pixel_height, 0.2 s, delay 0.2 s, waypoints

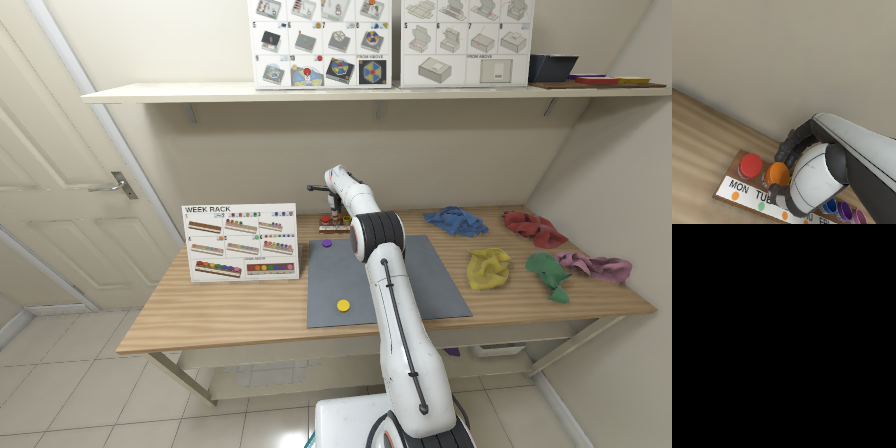R 1 649 884, 0 100 0, 10 0 99, 37, tips 21 35 177, 34 92 178, 9 93 178, -14 60 79, -31 59 72. Base. Camera 736, 0 63 78, 100 0 0

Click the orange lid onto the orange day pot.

R335213078500500500486t501508499i499497500m500497499r500500500l501499501 B500500500
